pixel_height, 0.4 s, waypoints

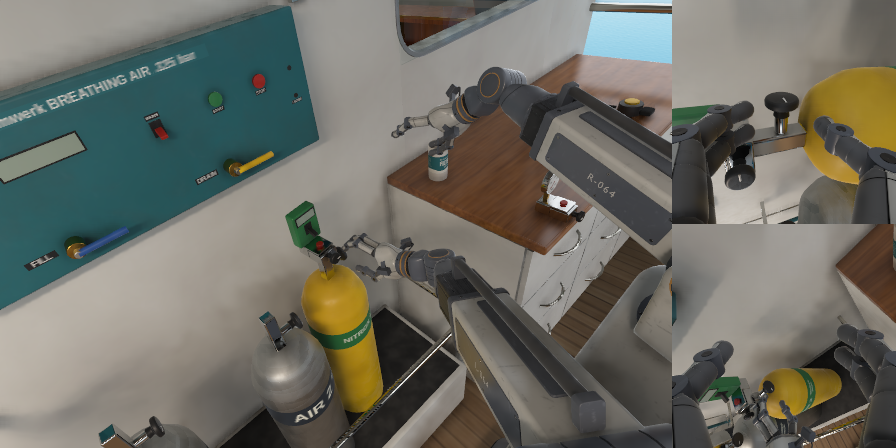R 120 448 827, -57 63 53, 80 58 18, 93, tips 0 -56 146, 12 55 146, -12 55 147. L -64 671 684, -75 32 58, 23 95 -22, 53, tips 0 36 145, 12 -35 146, -12 -35 146. Camera 715, -11 63 77, 99 17 0

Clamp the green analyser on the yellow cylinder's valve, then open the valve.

R415140267500500500501t500500500i500501501m500501500 L347255035502501501487t500494500i500504500m500504500
